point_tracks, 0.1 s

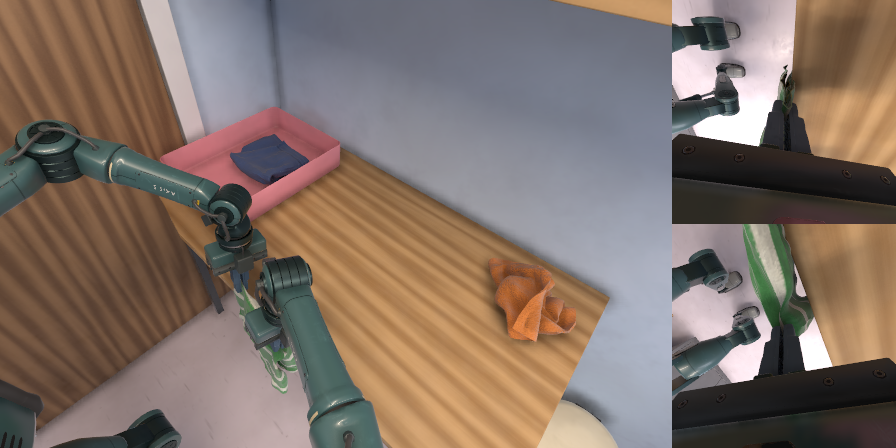R -108 222 668, -17 68 71, 81 -31 49, 2. L -204 130 771, -8 79 61, 81 -30 50, 4. Base. Camera 1475, 2 -69 -72
0: (281.2, 309.1, 0.583)
1: (271.6, 344.8, 0.663)
2: (282.2, 339.1, 0.674)
10: (234.6, 241.2, 0.698)
11: (245.0, 281.5, 0.777)
12: (234.6, 285.7, 0.765)
base: (0.000, 0.000, 0.000)

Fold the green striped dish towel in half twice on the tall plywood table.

0: (282.7, 308.3, 0.584)
1: (273.5, 343.6, 0.664)
2: (283.0, 338.6, 0.674)
10: (235.9, 240.3, 0.699)
11: (245.4, 280.9, 0.777)
12: (236.6, 284.5, 0.767)
